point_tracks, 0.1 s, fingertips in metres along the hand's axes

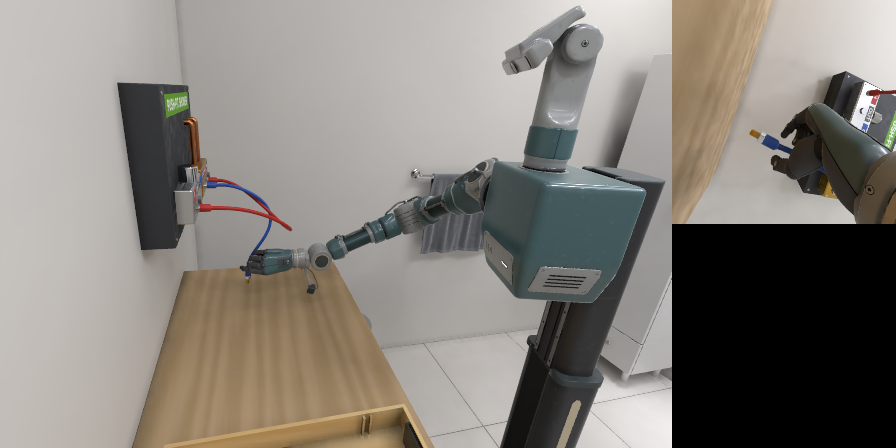R -271 131 1109, -92 2 40, -40 9 -91, 19, tips 15 23 124, 15 71 125, 6 43 74, -10 40 66, -22 39 60. Base. Camera 635, 6 -94 -34
0: (280.7, 266.3, 1.061)
1: (251.5, 263.9, 1.127)
2: (243.8, 266.4, 1.092)
3 thumb: (0.015, 0.023, 0.124)
4 index: (0.015, 0.071, 0.125)
5 middle: (0.006, 0.043, 0.074)
6 ring: (-0.010, 0.040, 0.066)
7 little: (-0.022, 0.039, 0.060)
base: (0.000, 0.000, 0.000)

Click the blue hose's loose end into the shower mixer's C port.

0: (280.6, 266.6, 1.062)
1: (250.9, 264.3, 1.126)
2: (244.0, 266.5, 1.094)
3 thumb: (0.015, 0.027, 0.124)
4 index: (0.015, 0.067, 0.125)
5 middle: (0.006, 0.043, 0.075)
7 little: (-0.021, 0.039, 0.059)
base: (0.000, 0.000, -0.001)
